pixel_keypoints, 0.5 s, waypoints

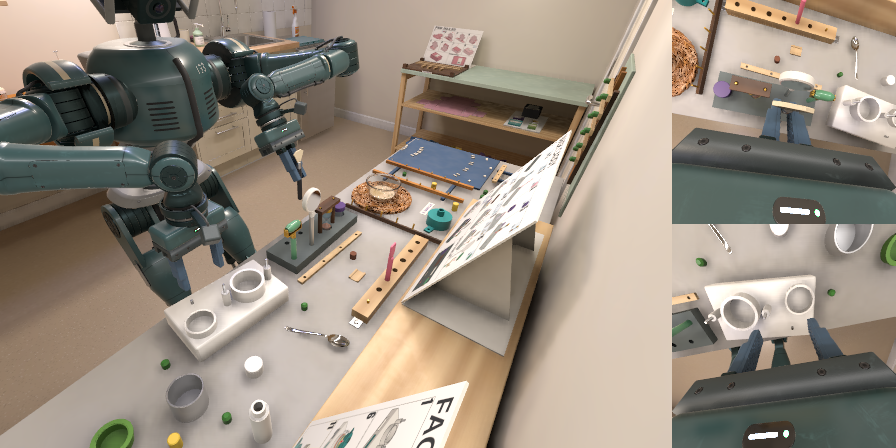R -242 85 626, -4 81 59, -56 47 -68, 63. L -91 -119 838, 42 87 26, -56 47 -68, 10. Base. Camera 605, 4 -81 -59

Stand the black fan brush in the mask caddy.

R352487500 L441407563460475565465470556 B500500500
